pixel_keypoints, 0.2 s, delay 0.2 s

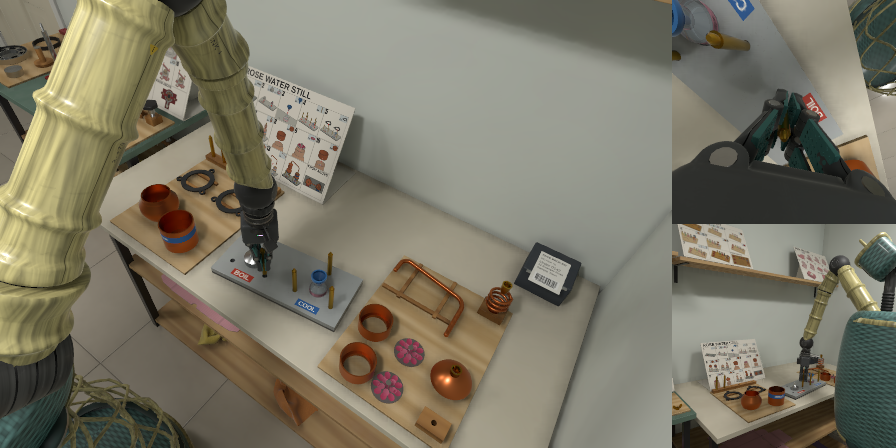R -178 86 1050, -6 69 72, -99 7 -15, 4. Base. Camera 913, 5 -69 -72

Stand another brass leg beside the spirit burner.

R423507507431555505424556506
